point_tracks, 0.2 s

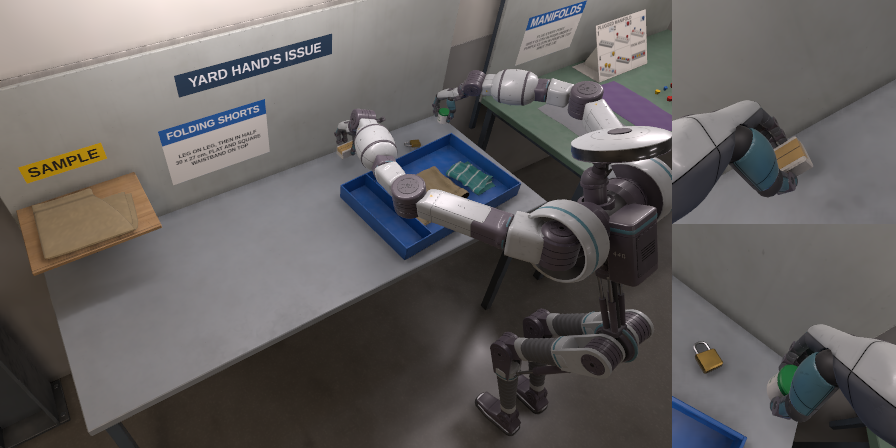R 501 -510 2396, -2 68 73, -61 -59 53, 45, tips 22 22 153, 30 86 154, 6 89 154. L 53 -336 2218, -2 67 74, 56 62 -55, 46, tips 21 -23 153, 30 -89 154, 6 -89 155. Base. Camera 2328, 2 -68 -73
0: (446.3, 92.3, 2.308)
1: (446.8, 117.8, 2.379)
2: (436.7, 111.2, 2.413)
3: (0.022, 0.022, 0.153)
4: (0.030, 0.086, 0.154)
5: (0.006, 0.089, 0.154)
10: (348.3, 123.1, 2.129)
11: (351.5, 149.8, 2.200)
12: (342.9, 141.7, 2.236)
13: (0.021, -0.023, 0.153)
14: (0.030, -0.089, 0.154)
15: (0.006, -0.089, 0.155)
base: (0.000, 0.000, 0.000)

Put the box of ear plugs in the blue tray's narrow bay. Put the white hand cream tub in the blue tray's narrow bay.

0: (447.2, 88.5, 2.283)
1: (446.5, 113.6, 2.357)
2: (438.6, 108.5, 2.384)
3: (0.022, 0.030, 0.152)
4: (0.030, 0.082, 0.154)
5: (0.006, 0.086, 0.154)
10: (347.9, 119.6, 2.100)
11: (350.3, 145.9, 2.175)
12: (343.5, 139.6, 2.203)
13: (0.022, -0.030, 0.152)
14: (0.030, -0.084, 0.154)
15: (0.006, -0.086, 0.154)
